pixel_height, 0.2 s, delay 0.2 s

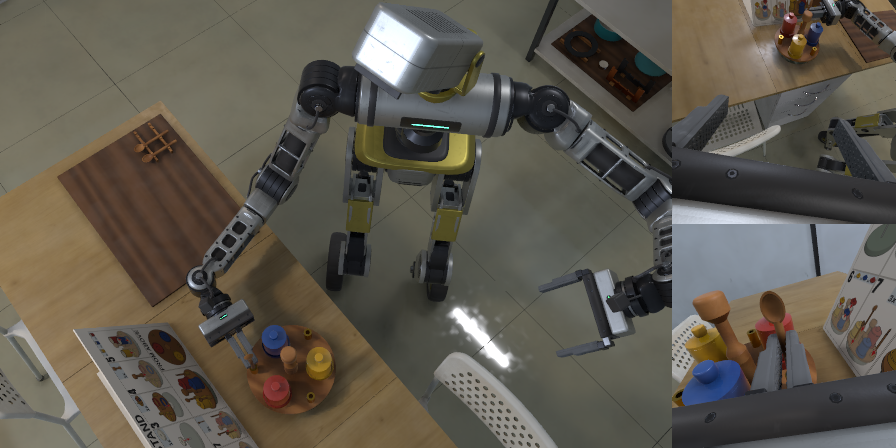R -160 1392 345, 56 8 -83, -83 1 -56, 7. L 414 1131 356, -76 65 -9, -14 -4 99, 110. Base. Camera 1511, 2 90 43, 100 -2 0

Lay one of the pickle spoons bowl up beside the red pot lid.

R250361105500500500494 L554319380 B500500500
